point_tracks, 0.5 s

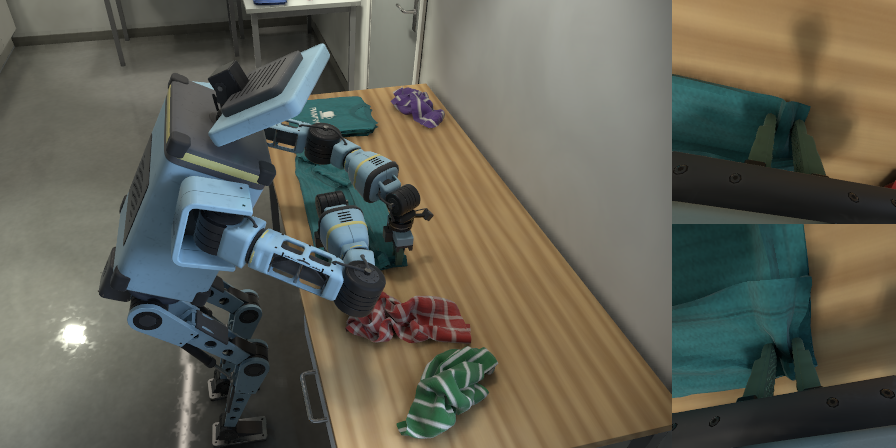R -14 111 1581, 0 77 64, 19 63 -76, 20. L 177 97 1601, 0 77 64, 16 63 -76, 19. Base. Camera 1893, 0 -77 -64
0: (330.1, 230.0, 1.505)
1: (329.0, 257.3, 1.596)
2: (331.5, 266.8, 1.566)
10: (399.4, 224.7, 1.524)
11: (398.1, 261.2, 1.586)
12: (394.7, 252.0, 1.616)
base: (0.000, 0.000, 0.000)

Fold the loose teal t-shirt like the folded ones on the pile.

0: (329.7, 229.6, 1.511)
1: (329.0, 258.2, 1.599)
2: (330.8, 265.0, 1.577)
10: (398.5, 224.1, 1.532)
11: (396.7, 259.2, 1.598)
12: (394.3, 252.4, 1.620)
